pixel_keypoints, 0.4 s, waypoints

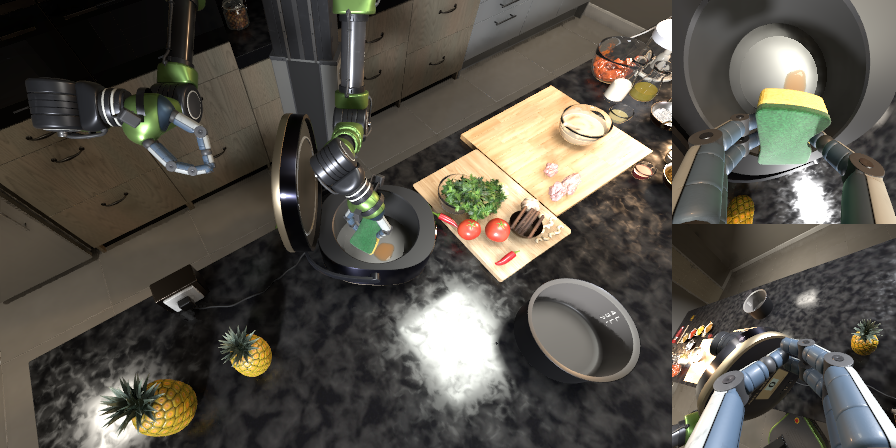R -228 -106 605, 75 61 27, -64 77 2, 0, tips 0 -3 144, 12 5 146, -12 5 146. L 83 12 877, 14 49 86, 83 42 -37, 41, tips 0 31 146, 12 -27 147, -12 -27 147. Camera 967, -6 -52 -86

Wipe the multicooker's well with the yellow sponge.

R311338499375402500368415500t500501500i500500499m500500499 L527496593537533587522522579t500495499i500505499m500505499
